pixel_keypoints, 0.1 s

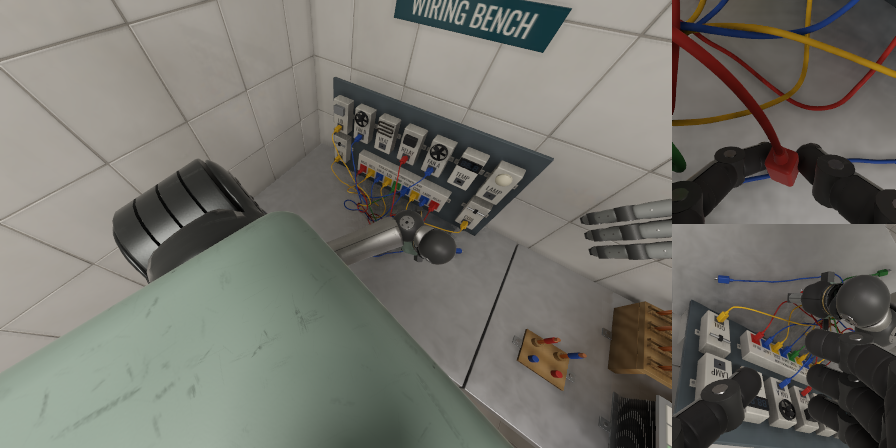R 391 13 318, -25 17 95, -96 7 -26, 27, tips 0 -23 145, 23 21 146, 0 21 146, -23 21 146. L 232 46 730, 4 -2 100, 100 6 -4, 9, tips 0 16 144, 23 -74 147, 0 -11 145, -23 -78 145. Base. Camera 1574, 0 -54 -84

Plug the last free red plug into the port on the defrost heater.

R905488497781511496762514500t500500500i500500500m500500500r500500500 L579523500571519499565518500t500466479i500497499m500546465r500500500 B500500500
